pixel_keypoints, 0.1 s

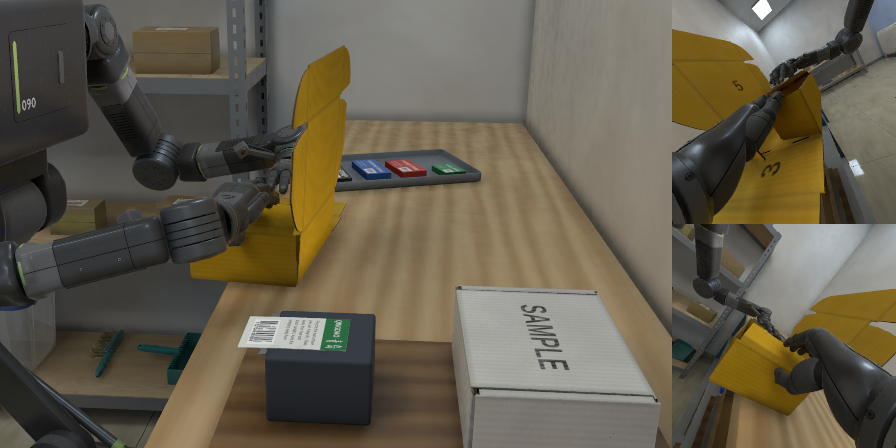R -138 15 1213, 15 50 85, 18 -86 48, 45, tips 18 42 121, 21 103 125, 4 103 126, -13 103 121, -28 101 104. L -109 -7 1495, -8 94 -33, -7 33 94, 28, tips 52 -105 74, 27 -144 97, 4 -153 102, -18 -145 97, -40 -122 85. Base. Camera 1302, 1 -95 -32

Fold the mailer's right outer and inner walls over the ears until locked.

R393429529401548502415499516t500500500i500500500m500500500r500499500l500501499 L447407500439504503439491499t499501502i500500500m500500500r500500500l499502502 B500500500
